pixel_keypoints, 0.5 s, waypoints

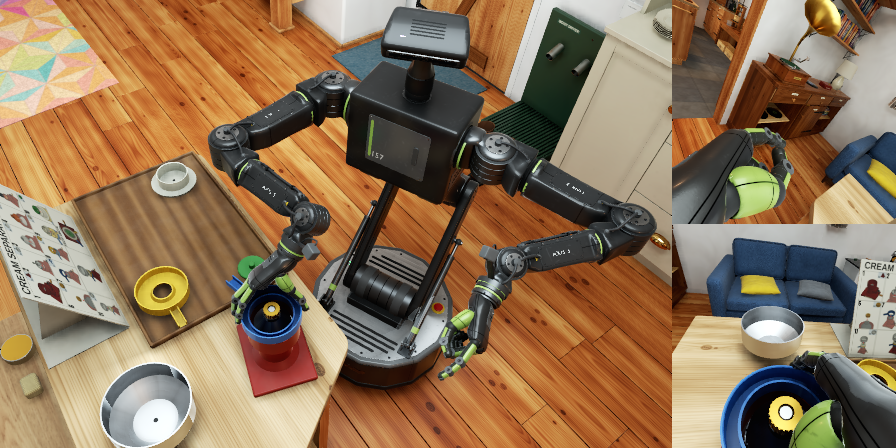R -136 191 1177, 8 92 38, -97 15 -17, 96, tips 16 -24 117, 21 117 117, 4 117 119, -12 113 119, -28 109 99. L 181 233 1051, -89 43 16, -24 -74 62, 0, tips 32 -78 94, 29 -110 121, 6 -40 64, -10 -37 59, -22 -38 54. Base. Camera 1965, 3 -65 -76

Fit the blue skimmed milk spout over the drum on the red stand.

R429563509462631509409645509t496515505i499484506m501492502r501489503l500500500 L653644500t501500500i500500500m500500500r500500500l499501500 B500500500
